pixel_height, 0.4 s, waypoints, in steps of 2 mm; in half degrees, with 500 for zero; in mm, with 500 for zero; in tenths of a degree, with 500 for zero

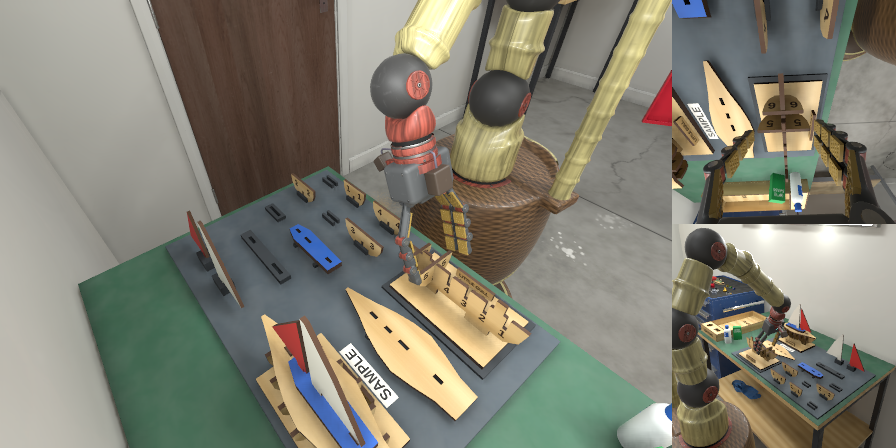R 150 461 396, 25 91 -32, 79 -1 61, 94. Base. Camera 1361, -2 69 73, 100 4 0

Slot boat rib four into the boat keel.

R437250459500502500516 B500500500
